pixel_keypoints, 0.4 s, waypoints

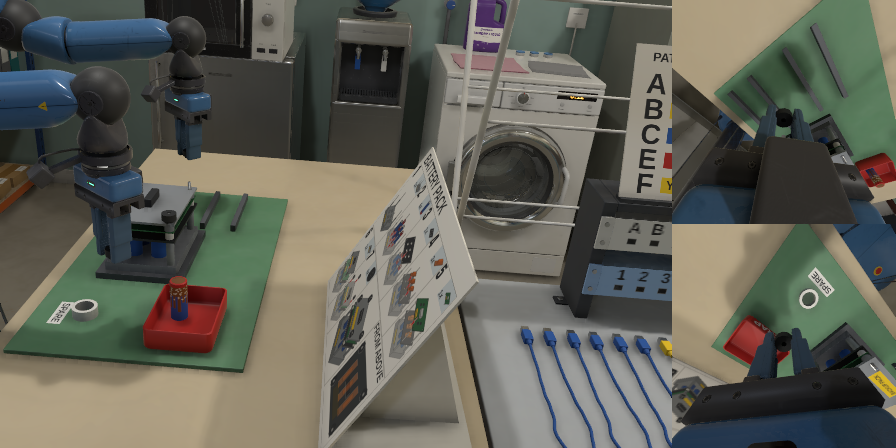R -319 35 979, -6 90 43, -76 -32 56, 23. L -294 -147 1368, -6 90 43, 67 36 -65, 24. Base. Camera 1414, 7 -90 -43

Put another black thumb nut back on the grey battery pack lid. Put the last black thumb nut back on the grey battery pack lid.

R269359552281472564268472535 L352289438358383450348382431 B500500500
